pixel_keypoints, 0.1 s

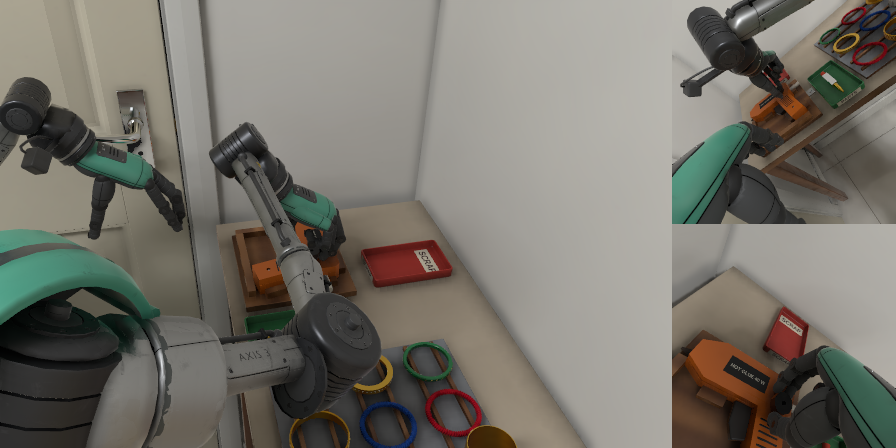R -40 42 966, -4 82 58, 98 -7 16, 21, tips 15 29 124, 24 65 125, 6 65 126, -10 40 66, -21 39 59. L -294 4 888, -3 81 58, -97 12 -22, 96, tips 15 12 123, 21 -106 124, 4 -106 125, -13 -107 122, -28 -104 102. Base. Camera 659, 3 -81 -58

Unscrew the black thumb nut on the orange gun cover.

R475444501468542499481537501t504535484i497483494m499481491r500500497l501500497 L287397500 B500500500
